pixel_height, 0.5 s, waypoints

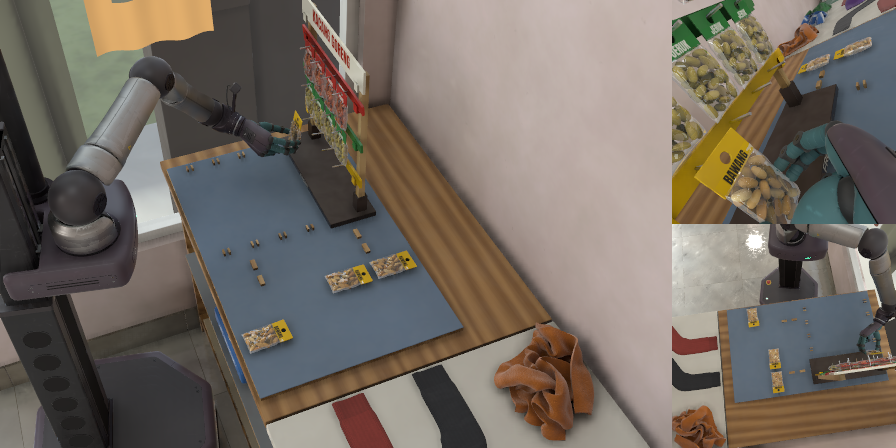R -110 1412 1708, 85 39 35, 38 0 -92, 46, tips 15 15 124, 24 76 126, 6 75 125, -10 42 57, -22 41 52. Base. Camera 1501, 1 72 70, 100 -1 0

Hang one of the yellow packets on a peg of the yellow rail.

R296137086502499495485t501508499i500496500m500496500r500500500l501500500 B500500500
